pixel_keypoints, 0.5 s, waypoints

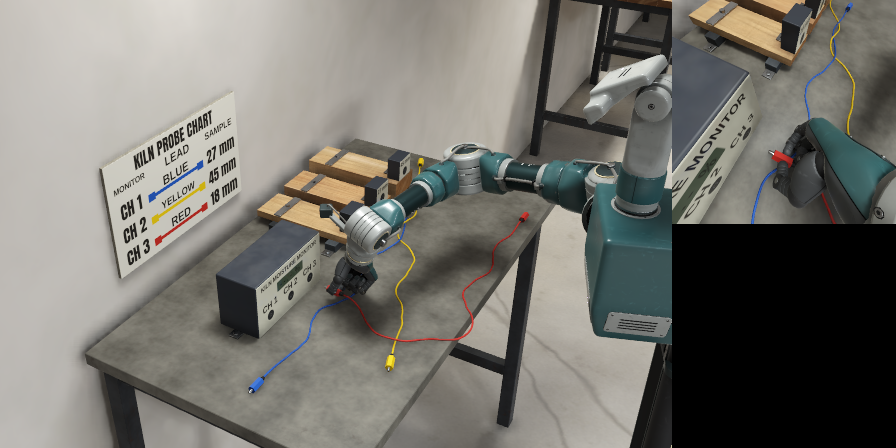R -4 152 1795, -50 81 30, 41 -8 91, 2, tips 18 36 106, 18 60 108, 6 45 62, -10 43 55, -22 42 51. Base. Camera 1957, -1 -84 -54

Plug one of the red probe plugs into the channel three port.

R519530506490598507493597504t500504498i501496498m500500500r500500500l500500500 B500500500
